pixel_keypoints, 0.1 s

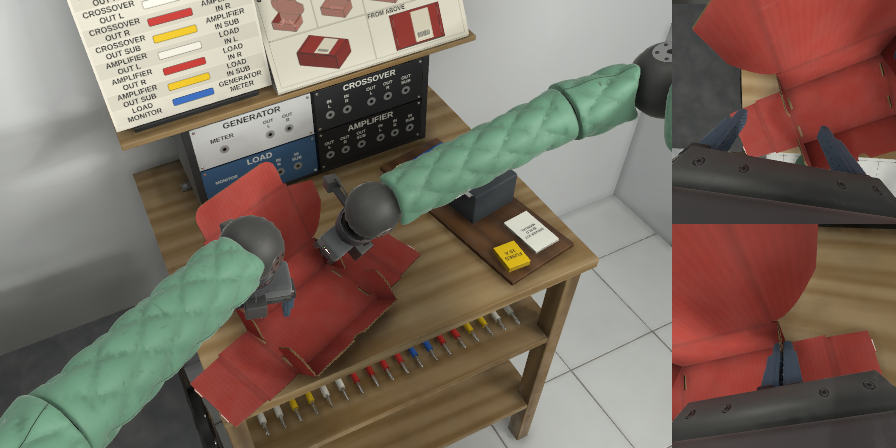R -12 47 1215, -33 33 88, 69 -56 47, 2. L -134 143 1058, -10 53 84, 97 -13 20, 98. Base. Camera 968, -6 -69 -73

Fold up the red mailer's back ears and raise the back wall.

R516506501490541502496534500 L413572499457637482380631505 B500500500
